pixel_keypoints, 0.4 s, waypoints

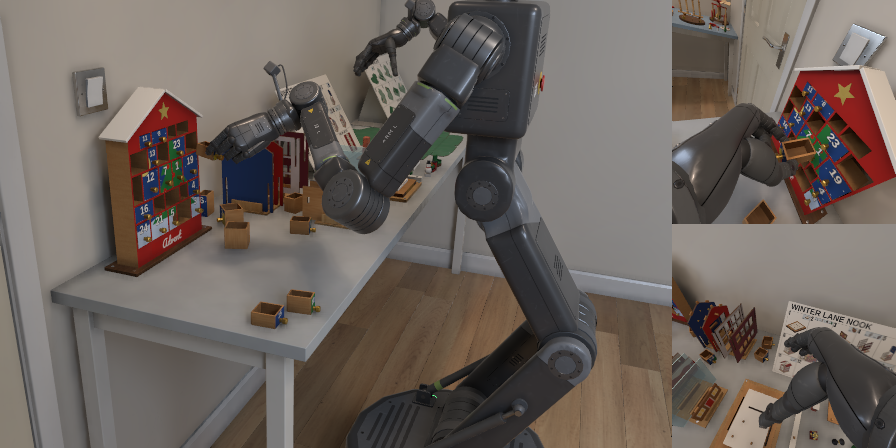R 117 -447 1892, -20 97 -14, -94 -15 32, 96, tips 15 -12 123, 21 106 124, 4 106 125, -13 107 122, -28 104 102. L -256 -159 1385, -74 39 56, 47 -30 83, 13, tips 15 -26 124, 16 -63 126, 7 -45 63, -10 -42 56, -22 -42 51. Base. Camera 587, 3 -93 -35

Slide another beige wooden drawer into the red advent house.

R546214500558273500520269500 L394324489361362487354365495t502486496i501514496m500500500r499498499l500501500 B500500500
